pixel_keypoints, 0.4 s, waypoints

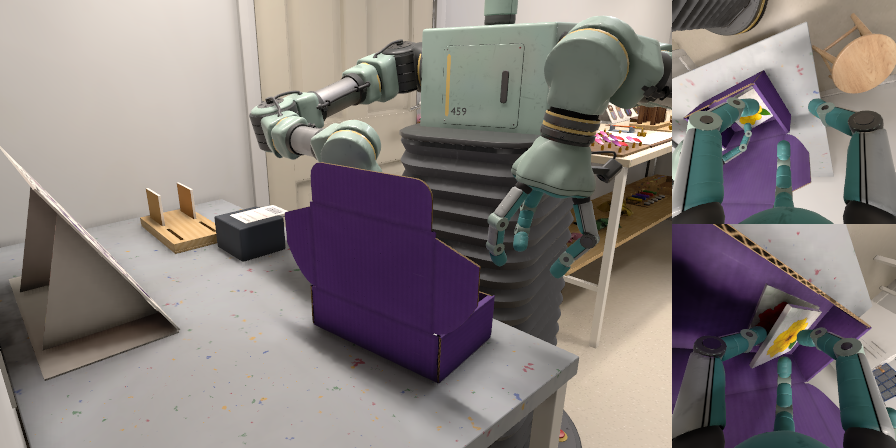R 104 111 751, 34 94 -4, 65 -27 -71, 38, tips 0 -31 146, 21 14 146, -22 13 146. L 244 38 634, -15 91 38, 76 35 -55, 64, tips 0 40 147, 35 -20 147, -35 -20 147. Base. Camera 416, -3 -94 -33

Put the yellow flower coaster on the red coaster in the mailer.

R538511518541624529577619519t500496500i507504500m494503501 L718409500719561502660525498t500500500i500500500m499500500 B500500500
